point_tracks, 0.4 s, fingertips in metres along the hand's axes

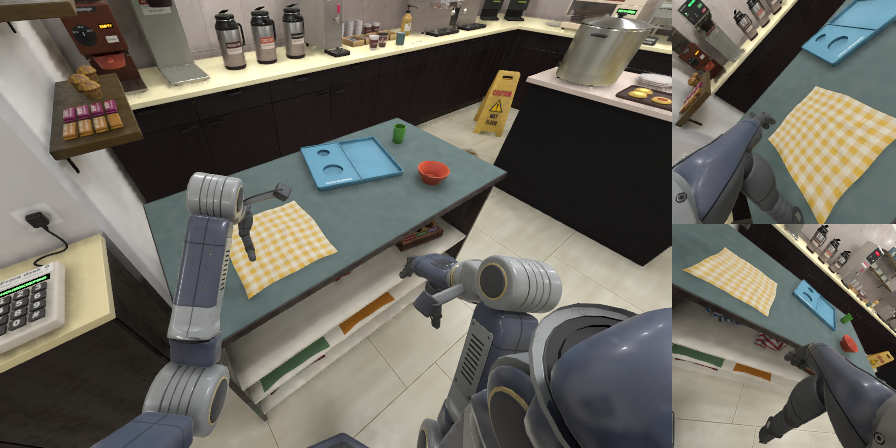R 171 148 551, 0 71 71, -32 -67 67, 96, tips 15 -12 123, 21 106 124, 4 106 125, -13 107 122, -28 104 102. L -204 25 635, 0 71 71, 33 67 -67, 96, tips 15 36 106, 21 -130 107, 4 -130 108, -13 -131 104, -31 -125 83. Base. Head -19 45. Camera 611, 0 -71 -71
0: (433.8, 259.3, 0.466)
1: (434.8, 321.0, 0.512)
2: (404.5, 272.7, 0.590)
3 thumb: (0.015, -0.012, 0.123)
4 index: (0.021, 0.106, 0.124)
5 middle: (0.004, 0.106, 0.125)
6 ring: (-0.013, 0.107, 0.122)
7 little: (-0.028, 0.104, 0.102)
10: (235.0, 193.7, 0.550)
11: (251.2, 251.8, 0.596)
12: (245.8, 217.5, 0.674)
13 thumb: (0.015, 0.036, 0.106)
14 index: (0.021, -0.130, 0.107)
15 middle: (0.004, -0.130, 0.108)
16 ring: (-0.013, -0.131, 0.104)
17 little: (-0.031, -0.125, 0.083)
base: (0.000, 0.000, 0.000)
head: (-0.331, 0.786)

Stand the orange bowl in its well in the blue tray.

0: (433.8, 259.2, 0.467)
1: (434.8, 320.8, 0.513)
2: (404.5, 272.6, 0.590)
10: (235.3, 193.7, 0.551)
11: (251.5, 251.7, 0.597)
12: (246.0, 217.4, 0.675)
13 thumb: (0.015, 0.037, 0.106)
15 middle: (0.004, -0.131, 0.109)
16 ring: (-0.013, -0.130, 0.105)
17 little: (-0.031, -0.126, 0.084)
base: (0.061, -0.116, 0.033)
